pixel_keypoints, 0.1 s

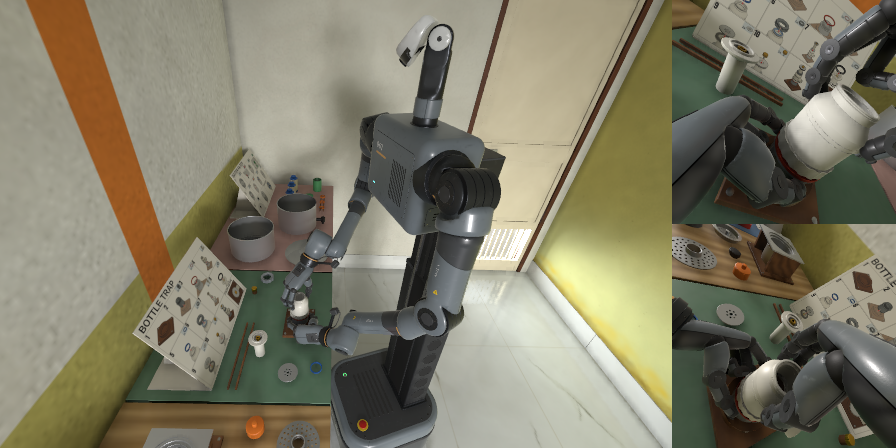R -130 266 1059, -4 84 54, -72 35 -60, 56, tips 17 9 124, 27 82 125, 6 81 125, -14 42 56. L -129 344 1097, -30 -17 94, 93 -26 25, 35, tips 16 -12 123, 27 -82 125, 6 -45 63, -14 -42 57. Base. Camera 930, 4 -84 -54

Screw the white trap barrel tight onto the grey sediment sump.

R461573501472601504453621497t499499500i500501500m500502500r500500500 L471665501469637499458642502t505468493i497532492m500500500r500500500 B500500500
